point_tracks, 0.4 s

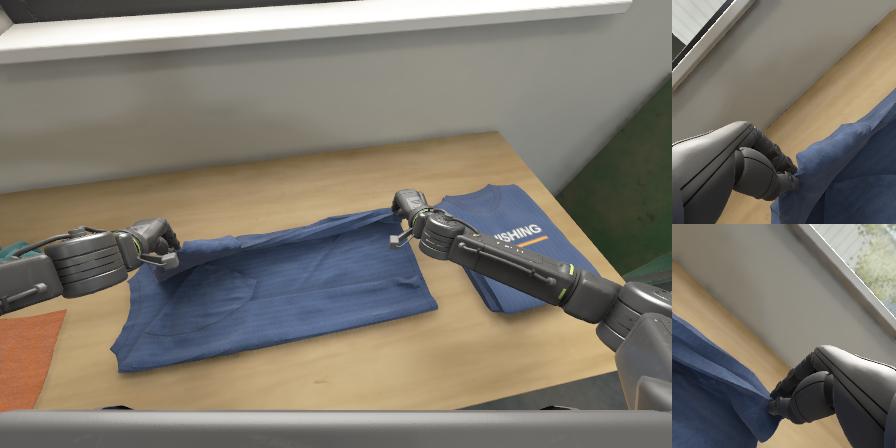R 153 -35 712, -8 19 98, -17 -97 17, 0, tips 13 32 105, 18 42 106, 5 42 106, -10 38 102, -23 40 92. L -322 50 556, -2 48 87, 18 86 -47, 0, tips 13 -32 105, 18 -43 106, 4 -41 105, -10 -38 102, -24 -40 91. Base. Head 0 54. Camera 1430, 0 -58 -81
0: (411.8, 195.7, 0.594)
1: (396.3, 212.9, 0.710)
2: (394.6, 205.3, 0.713)
3: (0.013, 0.032, 0.105)
4: (0.018, 0.042, 0.106)
5: (0.005, 0.042, 0.106)
6: (-0.010, 0.038, 0.102)
7: (-0.023, 0.040, 0.092)
10: (136.2, 217.7, 0.451)
11: (171.8, 252.6, 0.552)
12: (172.7, 243.5, 0.561)
13: (0.013, -0.032, 0.105)
14: (0.018, -0.043, 0.106)
15: (0.004, -0.041, 0.105)
16: (-0.010, -0.038, 0.102)
17: (-0.024, -0.040, 0.091)
base: (0.000, 0.000, 0.000)
head: (0.001, 0.950)

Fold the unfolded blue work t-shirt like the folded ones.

0: (414.0, 207.5, 0.592)
1: (397.3, 219.9, 0.710)
2: (395.8, 212.2, 0.712)
3: (0.018, 0.070, 0.083)
4: (0.015, 0.021, 0.095)
5: (0.004, 0.031, 0.100)
6: (-0.010, 0.039, 0.102)
7: (-0.023, 0.040, 0.091)
10: (141.1, 259.7, 0.448)
11: (176.3, 284.4, 0.551)
12: (176.9, 274.6, 0.559)
13: (0.018, -0.069, 0.082)
14: (0.015, -0.020, 0.093)
15: (0.004, -0.032, 0.100)
16: (-0.010, -0.039, 0.102)
17: (-0.023, -0.039, 0.091)
